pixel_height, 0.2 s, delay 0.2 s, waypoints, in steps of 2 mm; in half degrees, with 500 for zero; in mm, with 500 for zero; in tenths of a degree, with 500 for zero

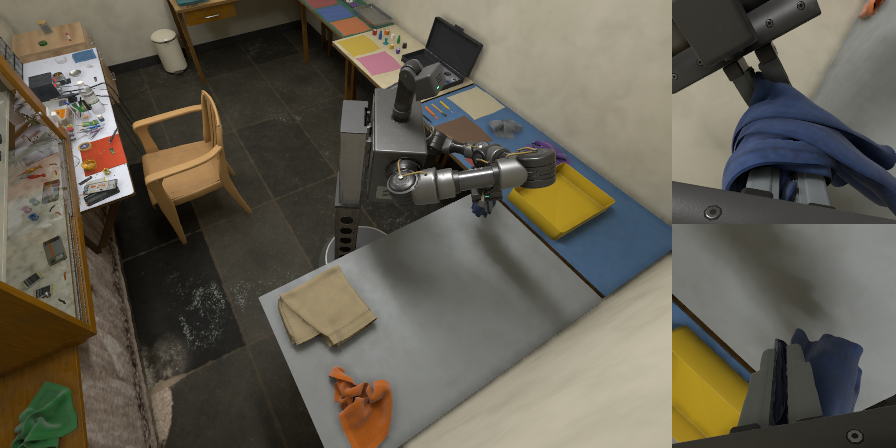R 649 1082 823, 41 91 -9, -89 42 16, 7. L 653 1073 854, -19 0 -98, -42 91 8, 7. Base. Camera 2038, 1 83 56, 100 -1 0

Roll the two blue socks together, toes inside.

R487207478501501500540 L487200483500500500501 B500500501
